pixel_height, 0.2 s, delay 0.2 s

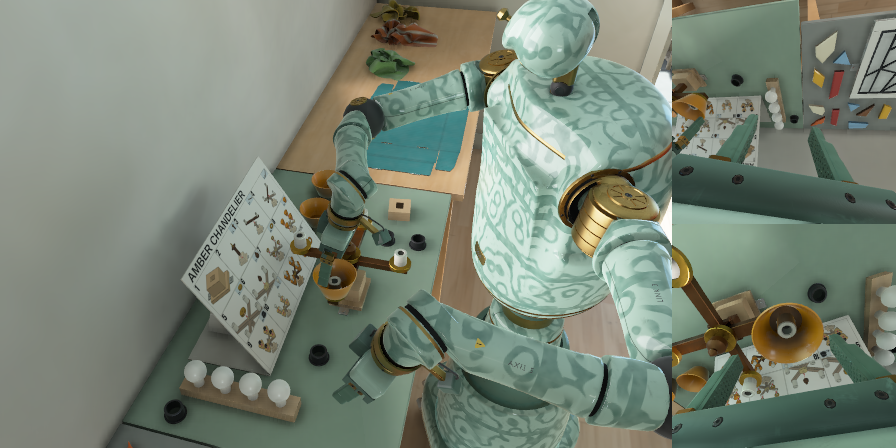R -27 833 845, -19 98 7, -35 0 -94, 106. L 9 723 490, -39 88 28, -57 1 -82, 62. Base. Camera 1047, -2 66 76, 100 3 0

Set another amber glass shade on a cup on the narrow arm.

R330228222499499495500 L355376325 B500500500
